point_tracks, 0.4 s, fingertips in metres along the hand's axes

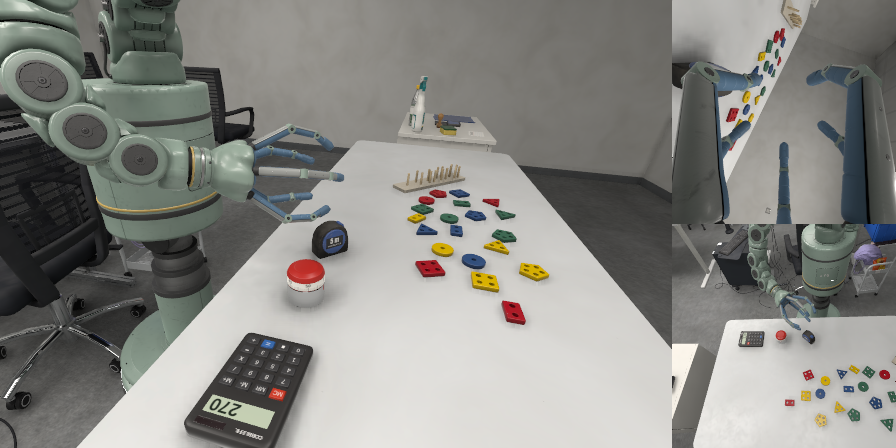R -28 -84 604, 84 0 55, 47 -50 -72, 103, tips 0 -58 192, 54 -18 191, 34 47 191, -34 46 191, -55 -18 191. Camera 365, 4 -89 -45
0: (256.5, 171.7, 0.538)
1: (306.0, 195.8, 0.648)
2: (335.5, 155.3, 0.559)
3 thumb: (0.000, -0.058, 0.192)
4 index: (0.054, -0.018, 0.191)
5 middle: (0.034, 0.047, 0.191)
6 ring: (-0.034, 0.046, 0.191)
7 little: (-0.055, -0.018, 0.191)

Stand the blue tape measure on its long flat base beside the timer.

0: (244.3, 154.3, 0.515)
1: (296.2, 184.4, 0.632)
2: (329.3, 133.9, 0.530)
3 thumb: (0.000, -0.068, 0.192)
4 index: (0.065, -0.021, 0.191)
5 middle: (0.040, 0.055, 0.191)
6 ring: (-0.040, 0.055, 0.191)
7 little: (-0.065, -0.021, 0.191)
